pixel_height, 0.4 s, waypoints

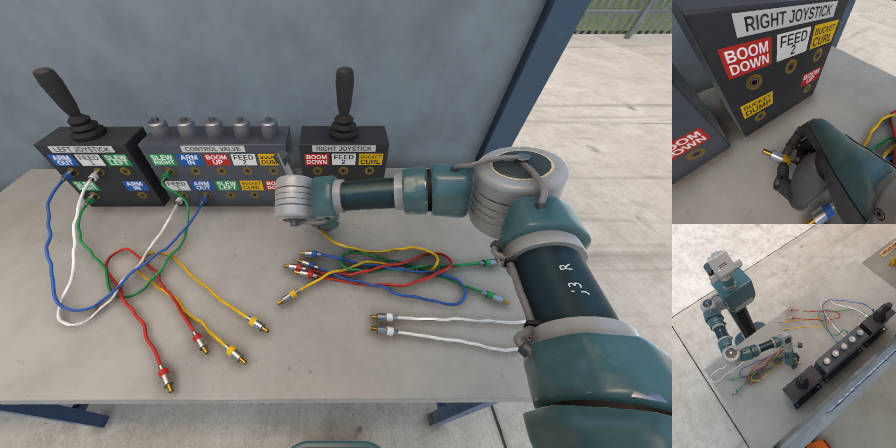R -66 486 463, -40 87 31, 83 20 52, 1, tips 17 35 106, 18 59 108, 7 44 64, -10 41 57, -22 41 52. Base. Head 0 47. Camera 522, 0 73 68, 100 0 0

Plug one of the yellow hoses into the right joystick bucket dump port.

R315213039494545514499t504526480i506474478m500500499r500500501l500500500 B500499500 E498499
